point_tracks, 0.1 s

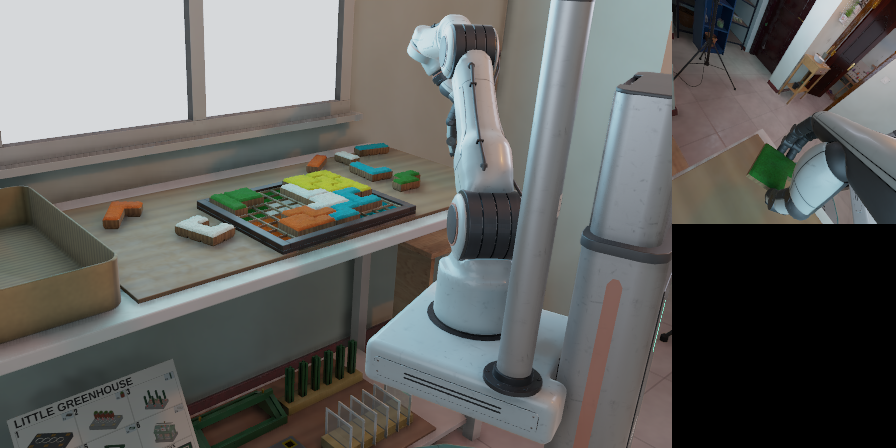R 346 -185 1762, -4 93 36, 89 20 -40, 63, tips 21 23 177, 33 108 178, 9 107 178, -14 60 80, -31 59 73. Base. Camera 570, 4 -93 -37
0: (475.4, 104.4, 1.718)
1: (454.4, 148.5, 1.778)
2: (485.9, 153.5, 1.745)
3: (0.021, 0.023, 0.177)
4: (0.033, 0.108, 0.178)
5: (0.009, 0.107, 0.178)
6: (-0.014, 0.060, 0.080)
7: (-0.031, 0.059, 0.073)
base: (0.000, 0.000, 0.000)

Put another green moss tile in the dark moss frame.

0: (464.6, 104.5, 1.709)
1: (446.1, 149.8, 1.761)
2: (473.1, 152.9, 1.743)
3: (0.023, 0.045, 0.174)
4: (0.032, 0.096, 0.176)
5: (0.009, 0.097, 0.176)
6: (-0.014, 0.061, 0.079)
7: (-0.030, 0.059, 0.073)
